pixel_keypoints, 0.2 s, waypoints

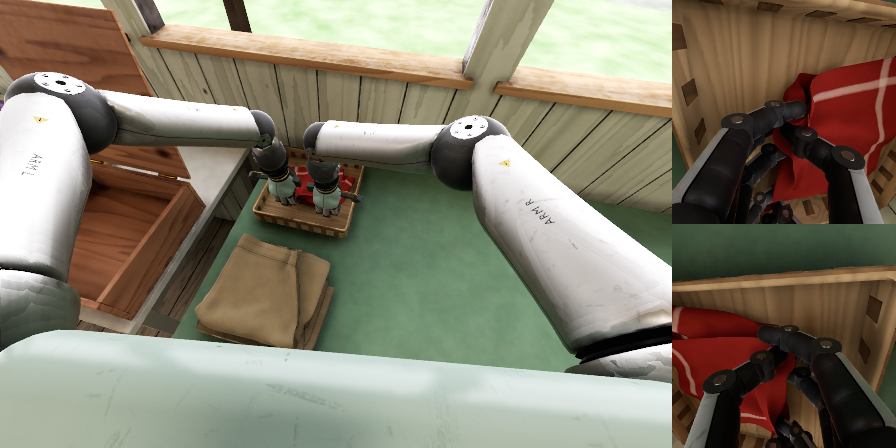R -17 -51 815, 5 35 93, -24 91 -33, 0, tips 0 -6 142, 23 -13 140, 0 11 149, -23 -2 144. L -142 -85 831, 6 35 94, 24 -92 32, 0, tips 0 5 142, 23 10 140, 0 -10 149, -23 6 143. Base. Head 5 57. Camera 701, 0 -54 -84

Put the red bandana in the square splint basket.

R491449499495469501493482497t500519488i500500500m500478490r500492495 L445432499456454501453466497t500482489i500500499m500523489r500508495 B500500500 E500499
